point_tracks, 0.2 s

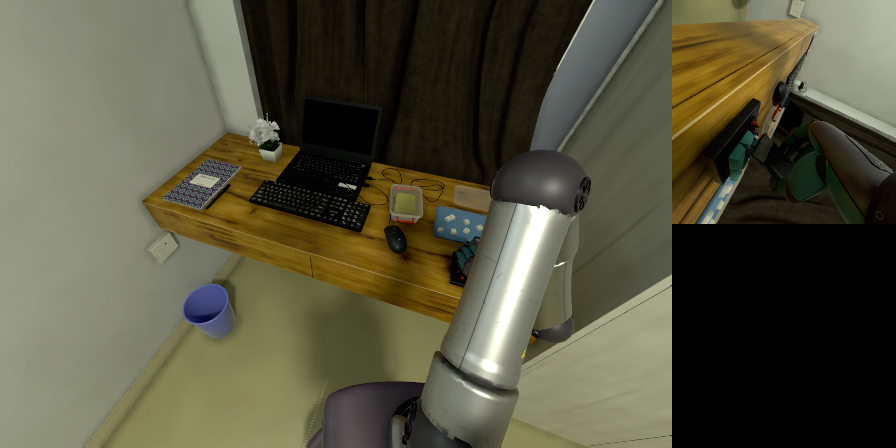R 384 84 751, 34 -46 82, -94 -25 24, 36, tips 15 22 124, 21 72 125, 4 72 126, -13 68 122, -28 68 110. Base. Camera 694, 0 -68 -74
0: (480.0, 281.7, 0.653)
1: (486.7, 256.6, 0.745)
2: (465.1, 250.9, 0.758)
3: (0.015, 0.022, 0.124)
4: (0.021, 0.072, 0.125)
5: (0.004, 0.072, 0.126)
6: (-0.013, 0.068, 0.122)
7: (-0.028, 0.068, 0.110)
base: (0.000, 0.000, 0.000)

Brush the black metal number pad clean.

0: (478.5, 290.0, 0.661)
1: (482.3, 263.3, 0.755)
2: (466.7, 259.1, 0.765)
3: (0.017, 0.060, 0.109)
4: (0.020, 0.050, 0.118)
5: (0.004, 0.059, 0.120)
6: (-0.012, 0.063, 0.121)
